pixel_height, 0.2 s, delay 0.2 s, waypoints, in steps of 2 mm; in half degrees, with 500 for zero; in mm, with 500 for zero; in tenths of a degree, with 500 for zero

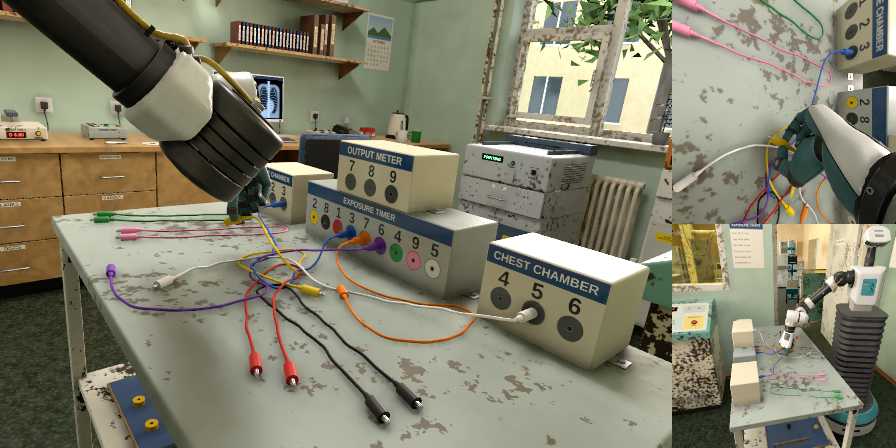R -157 239 789, 9 87 -49, 7 48 87, 1, tips 19 36 106, 18 57 108, 7 45 62, -10 43 55, -22 42 51. Base. Camera 1109, 2 27 96, 100 -8 0

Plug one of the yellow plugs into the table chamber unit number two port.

R235216439516566490499t502520487i505479484m500500500r500499500l501498501 B500500500
